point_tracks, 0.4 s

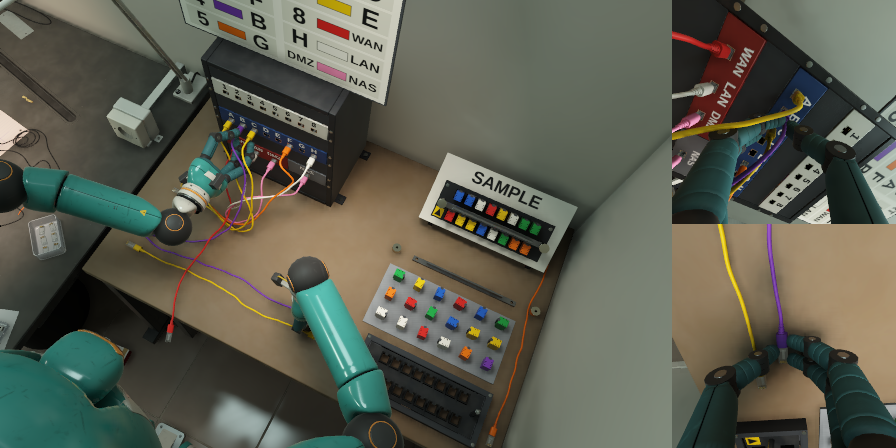R -58 194 1185, -4 43 90, 48 -78 40, 7, tips 0 -13 145, 12 11 147, -12 10 147. L -208 -181 1155, 45 -80 40, -44 -59 -68, 10, tips 0 7 145, 12 -7 142, -12 -33 147. Base. Camera 1171, 3 -43 -90
0: (307.5, 296.2, 1.077)
1: (304.8, 319.3, 1.179)
2: (311.1, 308.6, 1.190)
3: (0.000, -0.013, 0.145)
4: (0.012, 0.011, 0.147)
5: (-0.012, 0.010, 0.147)
10: (204.1, 180.3, 1.107)
11: (231.3, 131.2, 1.145)
12: (239.3, 141.1, 1.165)
13: (0.000, 0.007, 0.145)
14: (0.012, -0.007, 0.142)
15: (-0.012, -0.033, 0.147)
base: (0.000, 0.000, 0.000)

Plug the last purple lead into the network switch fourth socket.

0: (307.8, 295.6, 1.078)
1: (305.9, 317.4, 1.182)
2: (310.6, 309.5, 1.190)
3: (0.000, -0.004, 0.142)
4: (0.012, 0.002, 0.143)
5: (-0.012, 0.004, 0.145)
10: (208.3, 169.4, 1.116)
11: (236.1, 122.5, 1.158)
12: (241.5, 129.2, 1.171)
13: (0.000, -0.004, 0.140)
14: (0.012, 0.009, 0.135)
